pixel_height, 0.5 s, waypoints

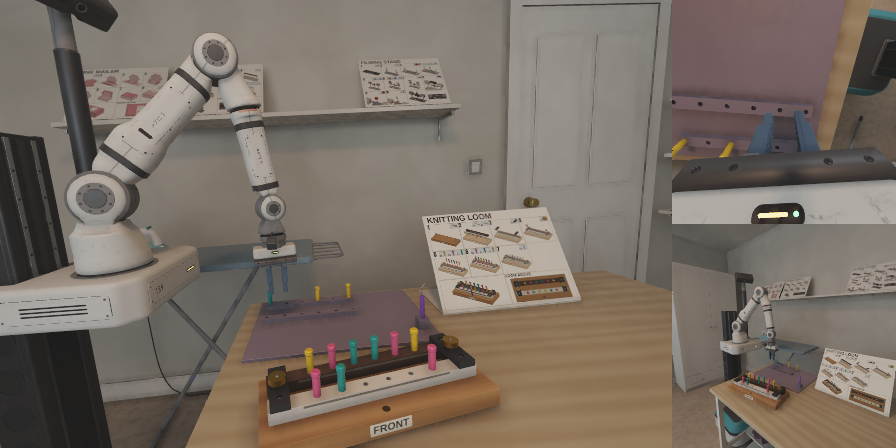R -178 293 807, 1 100 -1, -97 1 -25, 25. Base. Camera 406, -1 15 99, 100 6 0

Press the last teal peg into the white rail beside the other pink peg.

R268281097501500501500 B500500500
